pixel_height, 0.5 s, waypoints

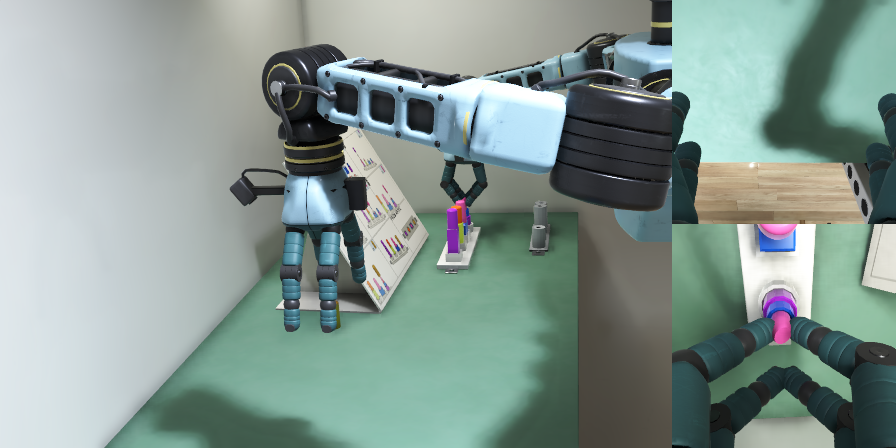R 229 505 1812, -4 100 2, -97 -5 26, 4, tips 19 -11 129, 19 9 131, -19 5 130, -19 -4 130. L -37 333 867, 0 100 0, 25 0 97, 112, tips 19 66 131, 19 -66 131, -19 -66 131, -19 66 131. Base. Camera 582, -2 29 96, 100 8 0

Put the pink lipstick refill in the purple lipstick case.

R464204061500500500496t500529481i500457463m500461464r500538464 L327293249500500500500 B500500500
